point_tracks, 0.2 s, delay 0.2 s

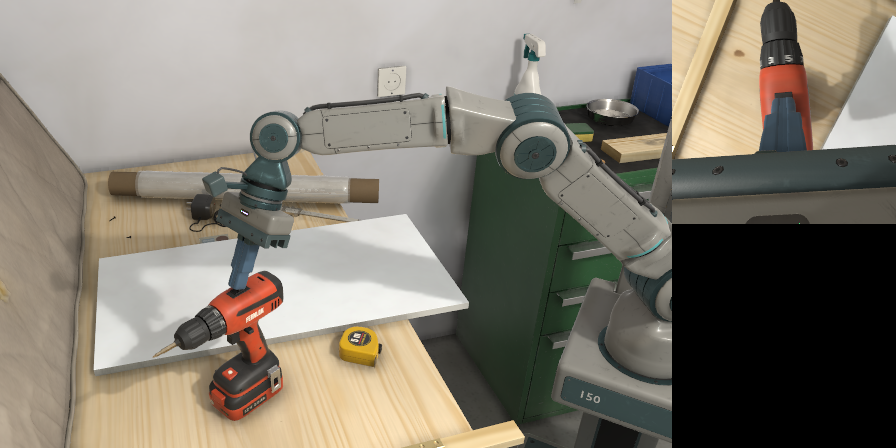R -146 84 1003, -28 93 22, -72 -36 60, 0. Camera 830, 0 -85 -52
0: (258.3, 203.4, 0.977)
1: (241.6, 281.7, 0.997)
2: (233.2, 276.3, 1.009)

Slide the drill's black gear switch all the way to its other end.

0: (263.4, 201.5, 0.948)
1: (246.9, 284.7, 0.966)
2: (222.7, 265.6, 0.995)
